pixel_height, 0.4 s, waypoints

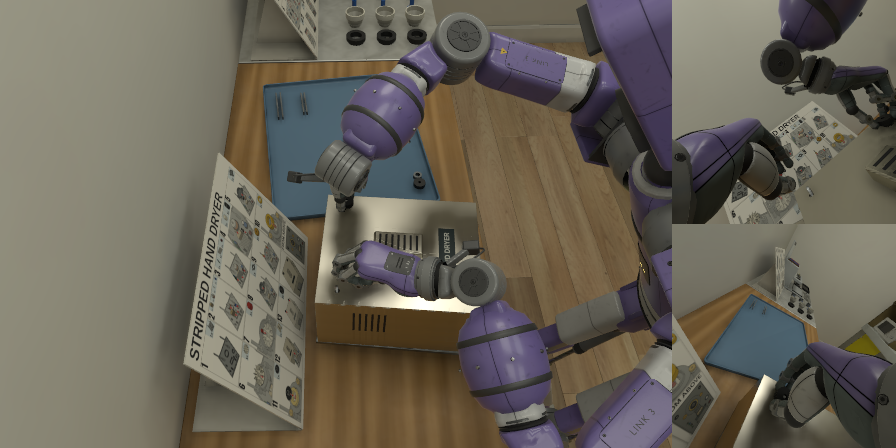R 6 861 756, 0 100 -1, 17 1 98, 16, tips 20 33 123, 24 62 124, 7 65 125, -10 43 56. L 13 811 547, -54 82 19, 77 57 -27, 12, tips 15 -33 125, 23 -60 126, 6 -60 125, -10 -40 66. Base. Camera 1027, -1 78 63, 100 1 0

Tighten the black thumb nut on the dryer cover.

R345199167500511499485t504530487i498486494m499482492r500500500 L350275216500500500501t500500500i500500500m500500500r500500500 B500500500
